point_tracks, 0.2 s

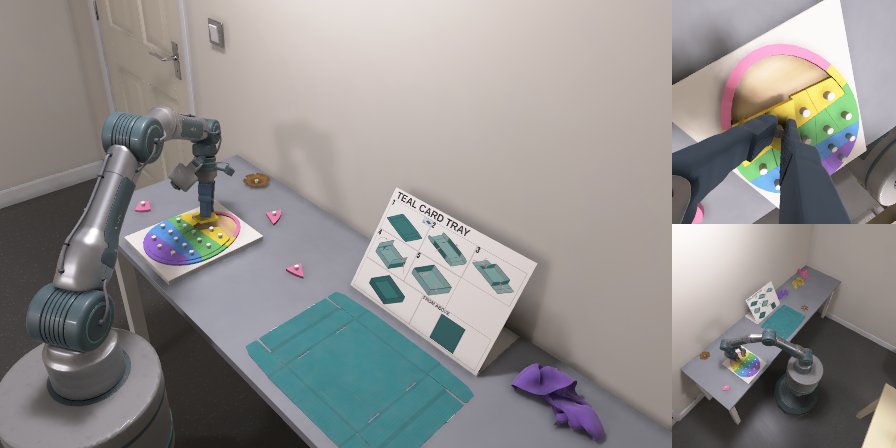R -395 -33 1666, -5 95 30, -2 30 -95, 11. Base. Camera 1768, 5 -82 -57
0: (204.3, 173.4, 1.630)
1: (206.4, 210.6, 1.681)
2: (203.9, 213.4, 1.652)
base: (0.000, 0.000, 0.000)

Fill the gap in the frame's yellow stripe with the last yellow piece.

0: (204.4, 173.6, 1.630)
1: (206.3, 210.9, 1.679)
2: (204.1, 213.4, 1.653)
